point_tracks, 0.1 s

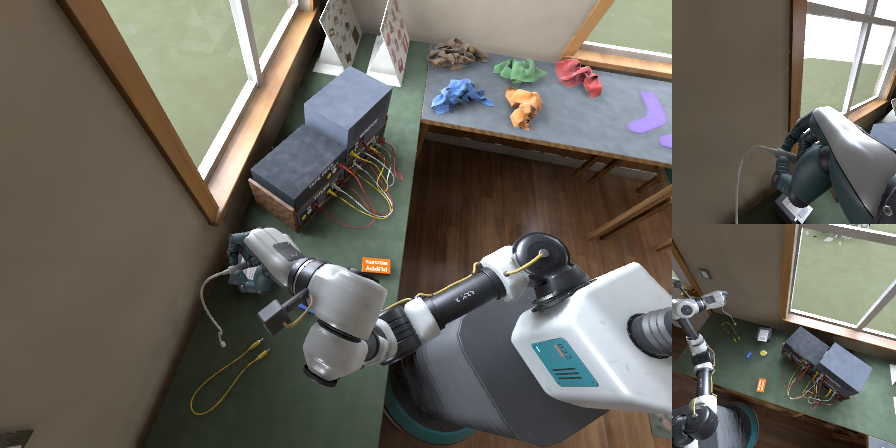R -166 73 503, -72 37 58, -36 -92 15, 1, tips 18 35 106, 19 56 108, 7 45 63, -10 43 56, -22 42 51. Base. Camera 1054, 3 -48 -88
0: (278.1, 243.5, 0.433)
1: (234.9, 274.0, 0.501)
2: (231.0, 262.1, 0.504)
3: (0.018, 0.035, 0.106)
4: (0.019, 0.056, 0.108)
5: (0.007, 0.045, 0.063)
6: (-0.010, 0.043, 0.056)
7: (-0.022, 0.042, 0.051)
base: (0.000, 0.000, 0.000)

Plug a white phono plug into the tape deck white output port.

0: (266.8, 259.5, 0.416)
1: (223.7, 290.9, 0.483)
2: (219.5, 278.9, 0.486)
3: (0.020, 0.048, 0.099)
4: (0.022, 0.043, 0.100)
6: (-0.010, 0.043, 0.055)
7: (-0.021, 0.042, 0.050)
